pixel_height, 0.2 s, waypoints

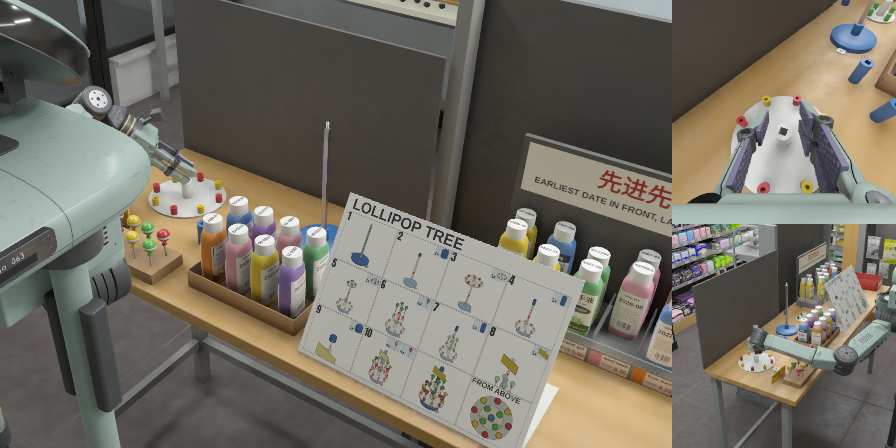R -311 865 1513, 76 64 8, 11 0 -99, 39. Base. Camera 946, 2 55 83, 100 -4 0

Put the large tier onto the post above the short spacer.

R184169078500500500500 B500500500
